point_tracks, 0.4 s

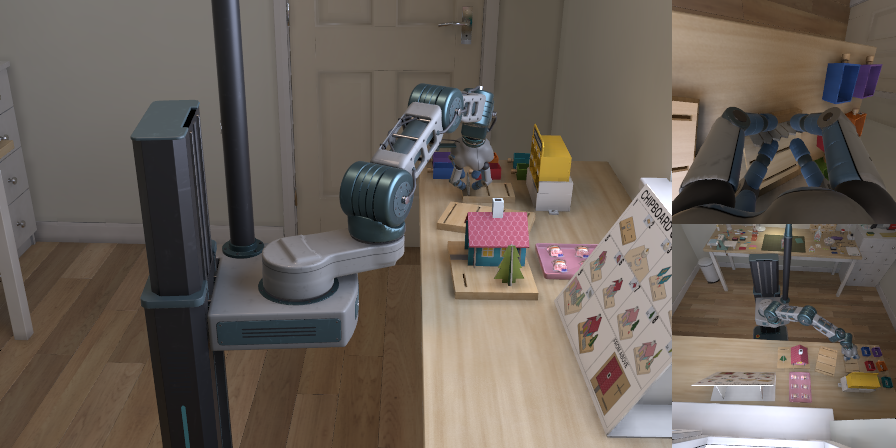R 355 -121 2169, 6 58 81, 75 -57 35, 31, tips 0 -25 157, 25 0 158, 0 25 157, -25 0 158. Base. Camera 856, -2 -91 -42
0: (471.4, 148.6, 2.071)
1: (461.2, 183.1, 2.160)
2: (474.3, 172.8, 2.178)
3: (0.000, -0.025, 0.157)
4: (0.025, 0.000, 0.158)
5: (0.000, 0.025, 0.157)
6: (-0.025, 0.000, 0.158)
base: (0.000, 0.000, 0.000)

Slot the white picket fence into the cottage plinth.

0: (471.2, 150.2, 2.073)
1: (461.0, 184.6, 2.162)
2: (474.0, 174.3, 2.180)
6: (-0.025, 0.000, 0.157)
